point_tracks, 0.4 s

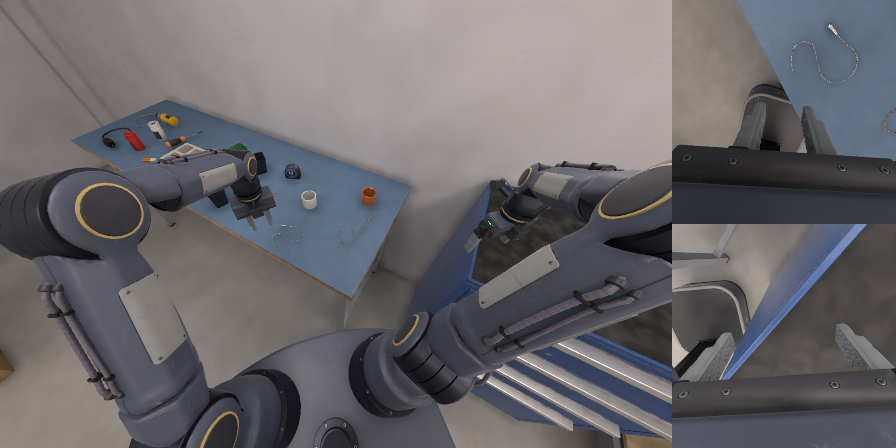R 429 53 636, 0 62 79, 97 -20 16, 110. L -231 -1 700, 0 62 79, 88 -37 29, 39. Camera 1530, 0 -61 -79
0: (512.5, 214.5, 0.541)
1: (466.1, 246.8, 0.626)
2: (505.4, 236.9, 0.646)
10: (249.6, 195.3, 0.605)
11: (270.1, 219.4, 0.708)
12: (251.7, 226.3, 0.691)

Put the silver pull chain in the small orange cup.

0: (512.6, 214.6, 0.541)
1: (466.1, 246.9, 0.625)
2: (505.5, 237.0, 0.646)
10: (261.0, 211.2, 0.680)
11: (275.3, 230.3, 0.784)
12: (264.5, 237.4, 0.766)
